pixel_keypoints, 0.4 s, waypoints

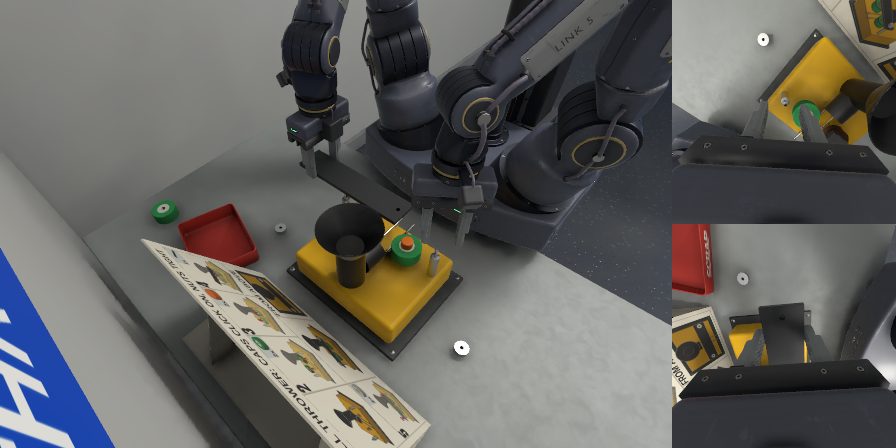R -25 -119 750, 5 65 76, 69 -58 44, 53. L 169 19 617, 4 75 66, -99 -7 13, 42. Base. Camera 676, -5 -65 -76

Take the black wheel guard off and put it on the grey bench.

R432299625431385616452363606 L538376643519463625553466627 B500500500
